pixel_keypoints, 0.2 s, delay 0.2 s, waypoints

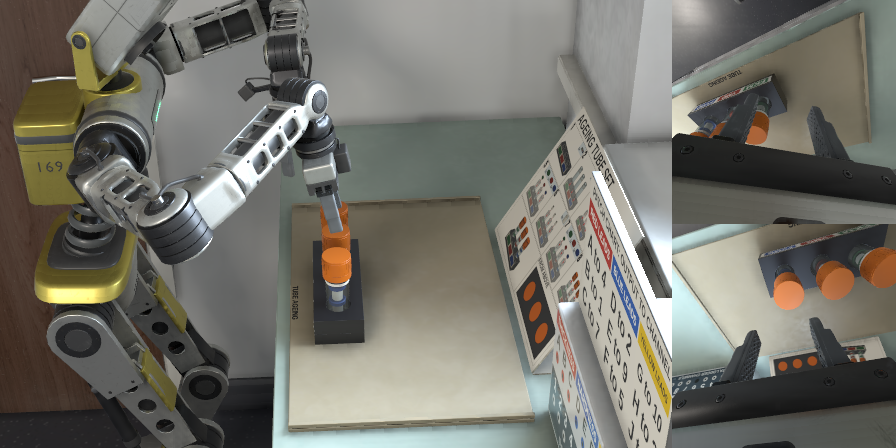R -2 -17 1785, 23 81 54, -2 -55 83, 58. L -65 -113 2012, 11 86 50, 57 -46 68, 58. Base. Camera 1214, -3 -84 -55

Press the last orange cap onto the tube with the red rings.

R480391500498506500497467500 L454314500477392500450419500 B499500500
